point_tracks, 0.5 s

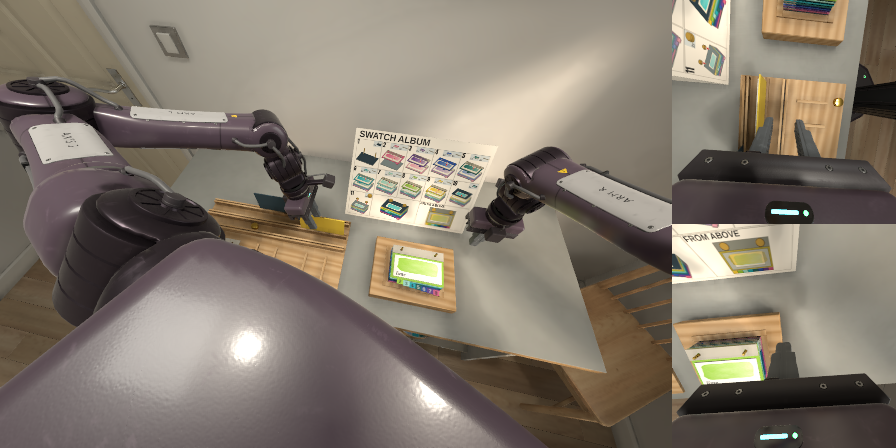R 384 47 674, 1 52 85, 98 17 -11, 0. L -61 -13 691, 26 57 78, -21 82 -53, 31. Base. Head 39 58. Camera 752, 0 -52 -85
0: (498.0, 216.3, 0.572)
1: (469.8, 239.2, 0.675)
2: (477.3, 240.5, 0.673)
10: (297.5, 190.2, 0.597)
11: (311.1, 225.9, 0.678)
12: (315.6, 211.4, 0.705)
base: (0.000, 0.000, 0.000)
head: (0.674, 1.014)

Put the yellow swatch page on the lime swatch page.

0: (498.0, 216.2, 0.572)
1: (469.8, 239.1, 0.676)
2: (477.4, 240.4, 0.673)
10: (305.1, 184.5, 0.649)
11: (316.5, 218.4, 0.730)
12: (320.6, 205.1, 0.757)
